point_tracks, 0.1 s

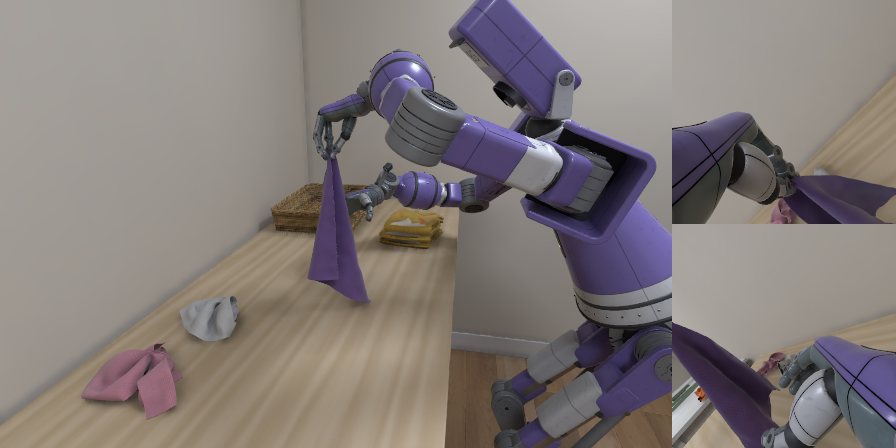R 53 -17 1193, 3 57 -82, -100 2 -2, 51, tips 15 14 125, 20 79 125, 4 79 125, -12 80 122. L -16 -153 977, -25 95 16, 92 29 -27, 0, tips 14 -42 125, 25 -47 125, 4 -48 125, -13 -47 122. Base. Camera 1333, -3 -95 -30
0: (352.1, 193.4, 1.291)
1: (367.8, 216.5, 1.194)
2: (341.4, 217.0, 1.193)
3: (0.015, 0.014, 0.125)
4: (0.020, 0.079, 0.125)
5: (0.004, 0.079, 0.125)
6: (-0.012, 0.080, 0.122)
10: (341.9, 98.4, 0.958)
11: (332.1, 154.3, 0.974)
12: (323.7, 152.1, 0.980)
13: (0.014, -0.042, 0.125)
14: (0.025, -0.047, 0.125)
15: (0.004, -0.048, 0.125)
16: (-0.013, -0.047, 0.122)
base: (0.000, 0.000, 0.000)

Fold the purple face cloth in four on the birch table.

0: (350.7, 202.1, 1.297)
1: (367.9, 221.6, 1.194)
2: (341.6, 222.7, 1.190)
3: (0.015, 0.013, 0.125)
6: (-0.012, 0.080, 0.121)
10: (343.8, 95.5, 0.963)
11: (331.4, 150.2, 0.969)
12: (323.0, 147.8, 0.974)
13: (0.017, -0.064, 0.115)
14: (0.020, -0.036, 0.120)
15: (0.005, -0.042, 0.122)
